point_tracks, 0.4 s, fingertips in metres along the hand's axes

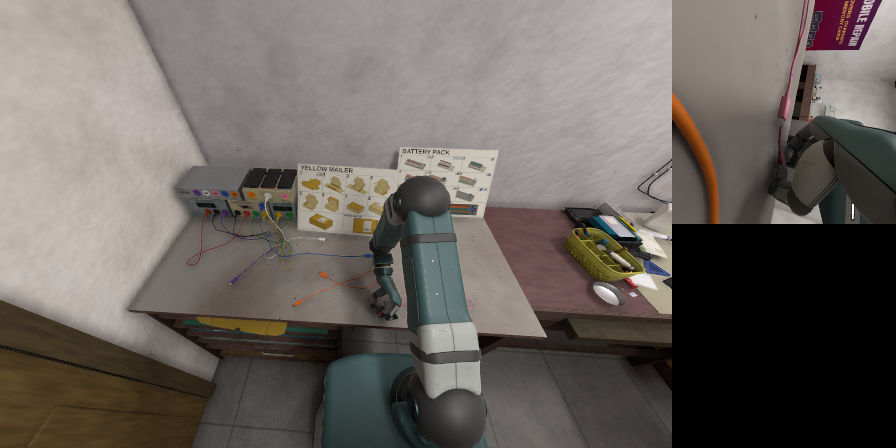R 142 307 742, -49 87 9, 73 47 -50, 2, tips 18 34 106, 19 58 107, 7 44 66. Base. Camera 757, 0 -68 -74
0: (396.6, 285.3, 0.730)
1: (375.2, 313.5, 0.747)
2: (380.6, 318.0, 0.736)
3 thumb: (0.018, 0.034, 0.106)
4 index: (0.019, 0.058, 0.107)
5 middle: (0.007, 0.044, 0.066)
base: (0.000, 0.000, 0.000)

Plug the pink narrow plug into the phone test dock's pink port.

0: (397.7, 282.6, 0.718)
1: (375.8, 311.3, 0.734)
2: (380.9, 315.4, 0.725)
3 thumb: (0.019, 0.047, 0.100)
4 index: (0.021, 0.044, 0.101)
5 middle: (0.007, 0.045, 0.063)
